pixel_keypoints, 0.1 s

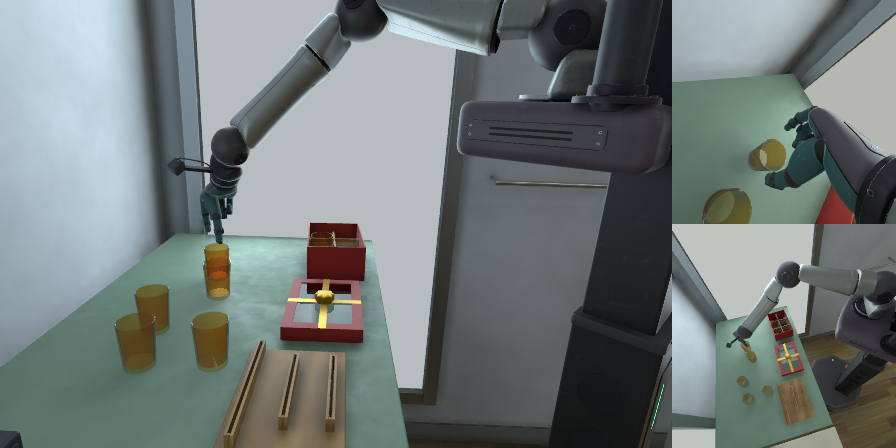R -284 19 974, -3 96 28, -51 -25 82, 52, tips 15 1 124, 15 93 126, 6 44 74, -10 40 66, -22 39 59. Base. Camera 1210, 3 -96 -28

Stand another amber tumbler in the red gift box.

R375443504382525507374513501t500505500i500496500m500500500r500500500l500500500
